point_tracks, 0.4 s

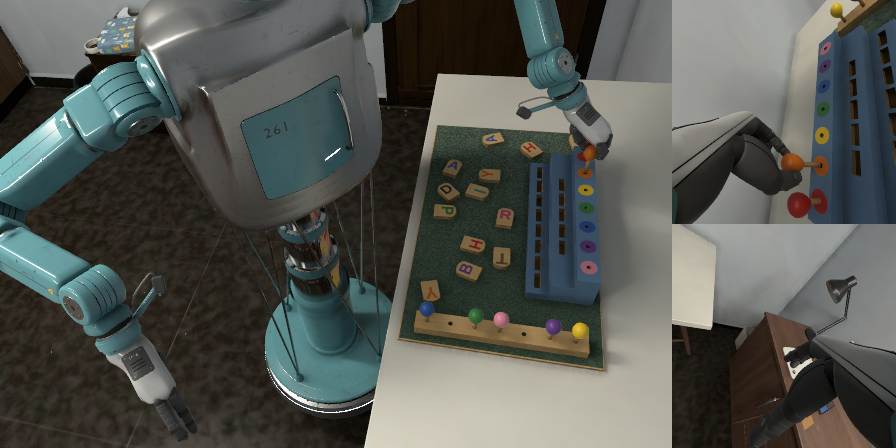R -258 280 914, 12 62 77, 52 62 -58, 96, tips 15 -12 123, 21 106 124, 4 106 125. L 552 -158 1232, 39 40 83, -59 -58 56, 13, tips 16 -27 124, 16 -65 125, 7 -45 63. Camera 1086, -12 -62 -77
0: (145.5, 366.0, 0.821)
1: (161.2, 370.3, 0.948)
2: (187.4, 428.3, 0.880)
3: (0.015, -0.012, 0.123)
4: (0.021, 0.106, 0.124)
5: (0.004, 0.106, 0.125)
10: (589.7, 119.2, 1.132)
11: (584.6, 145.9, 1.241)
12: (597.5, 153.7, 1.223)
13: (0.016, -0.027, 0.124)
14: (0.016, -0.065, 0.125)
15: (0.007, -0.045, 0.063)

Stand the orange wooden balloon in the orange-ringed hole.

0: (145.5, 366.0, 0.821)
1: (161.2, 370.2, 0.948)
2: (187.4, 428.2, 0.880)
10: (588.2, 123.6, 1.141)
11: (585.8, 151.2, 1.246)
12: (593.5, 155.9, 1.235)
13: (0.017, -0.039, 0.121)
14: (0.017, -0.053, 0.122)
